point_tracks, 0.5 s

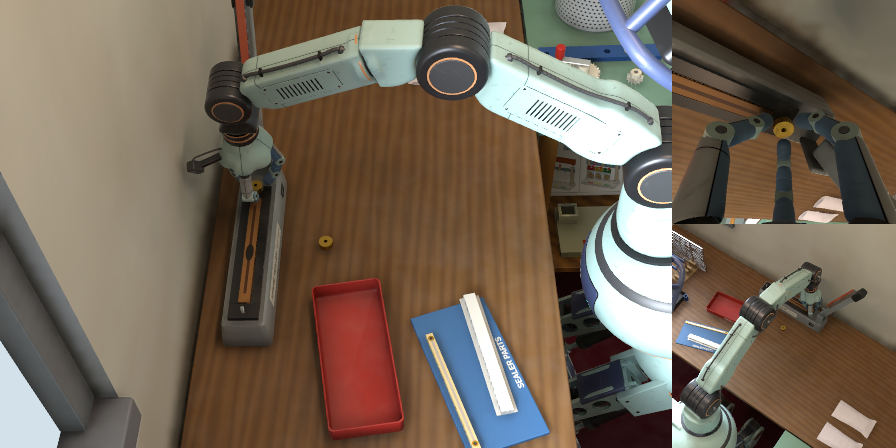R -142 -71 1653, 8 51 86, 6 -86 51, 31, tips 0 -24 147, 20 12 147, -20 12 147. Base. Camera 1317, -8 -63 -77
0: (243.1, 142.5, 1.551)
1: (252.5, 194.9, 1.640)
2: (255.6, 170.4, 1.666)
3: (0.000, -0.024, 0.147)
4: (0.020, 0.012, 0.147)
5: (-0.020, 0.012, 0.147)
base: (0.000, 0.000, 0.000)

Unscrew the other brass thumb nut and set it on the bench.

0: (243.4, 143.4, 1.553)
1: (255.4, 189.5, 1.648)
2: (253.0, 177.6, 1.662)
3: (0.000, -0.017, 0.146)
4: (0.014, 0.008, 0.146)
5: (-0.015, 0.008, 0.146)
